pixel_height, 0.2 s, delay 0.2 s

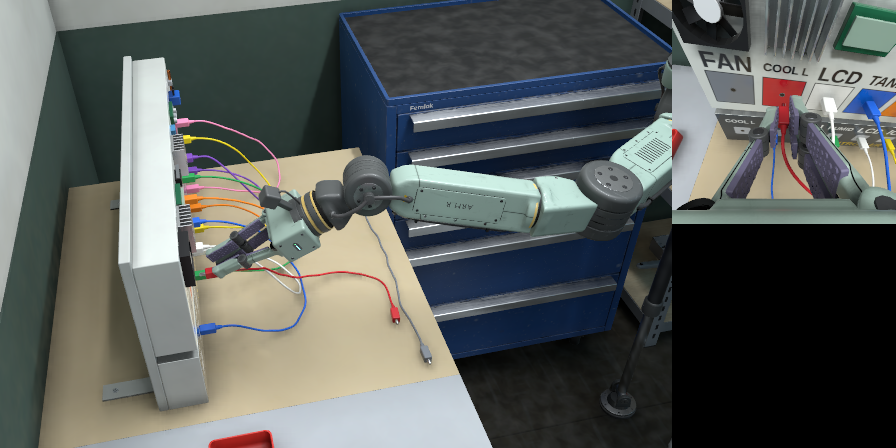R -188 731 835, -87 47 -11, -20 -14 97, 12. Base. Camera 914, -2 62 78, 100 3 0

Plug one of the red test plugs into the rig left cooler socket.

R214263184492498499488 B500500500
